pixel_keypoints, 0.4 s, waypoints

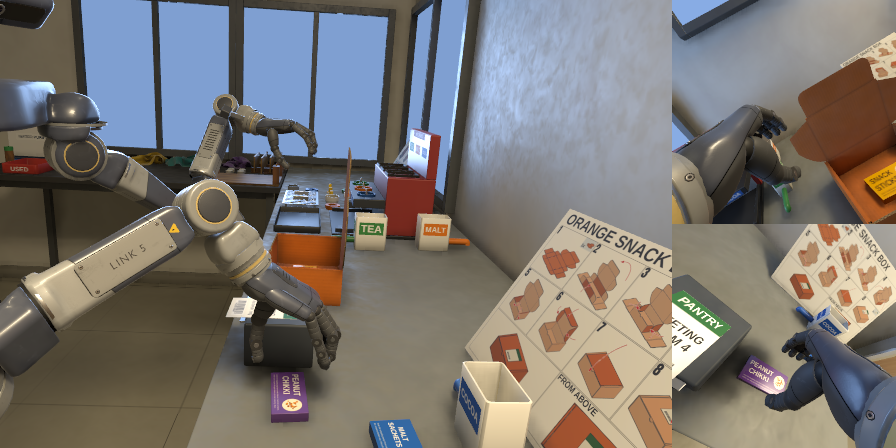R -64 180 680, -6 97 25, 99 2 14, 74, tips 15 2 124, 21 91 125, 4 91 125, -12 92 122, -27 91 109. L -97 -172 1242, 48 88 -5, -85 47 22, 62, tips 15 -8 125, 21 -86 126, 4 -86 126, -12 -86 121, -27 -88 109. Base. Camera 1204, 6 -97 -25

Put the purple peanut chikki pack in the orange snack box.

R457596510418715509488713509t500500500m500500500l500502500 L439338500447412501476385500t500500500i500500500r500500500l500500500 B500500500
